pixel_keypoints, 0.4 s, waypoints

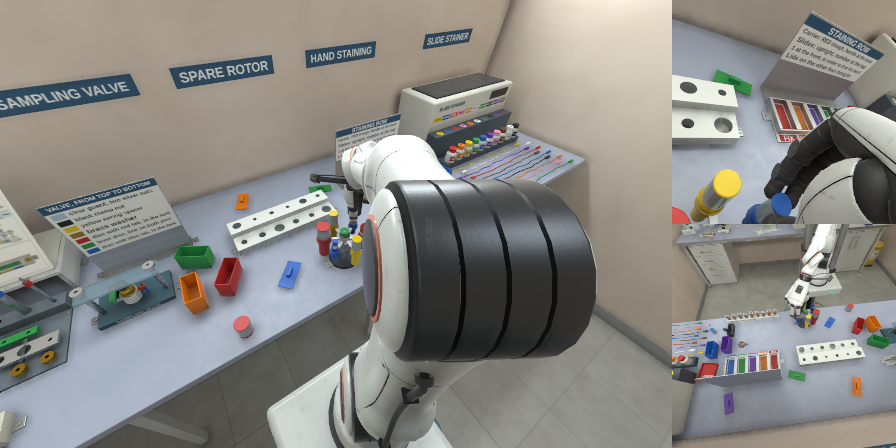R 58 -34 818, -1 71 70, 15 -69 71, 14, tips 22 46 176, 35 81 178, 9 82 178, -14 61 80, -31 59 73. Base. Head -32 45. Camera 702, 0 -71 -70

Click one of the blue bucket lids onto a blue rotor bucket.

R520431489517482496518475484t502525492i497487495m499488494r500500499l500501499 B500500500
